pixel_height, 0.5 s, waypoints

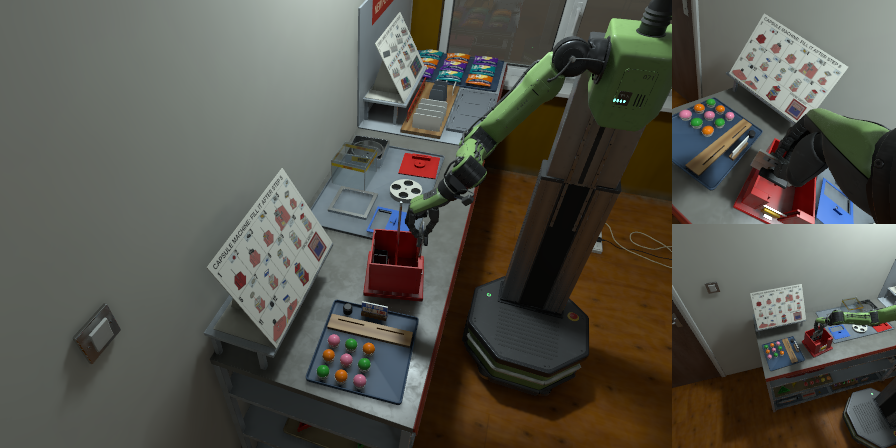R 219 930 981, -2 99 -12, -99 0 16, 8, tips 14 34 124, 23 57 125, 5 57 125, -10 43 56. Base. Camera 1210, -1 67 74, 100 2 0

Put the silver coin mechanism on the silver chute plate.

R420232280500500500492t503527488i498486494m500486493r500500500 B426500500
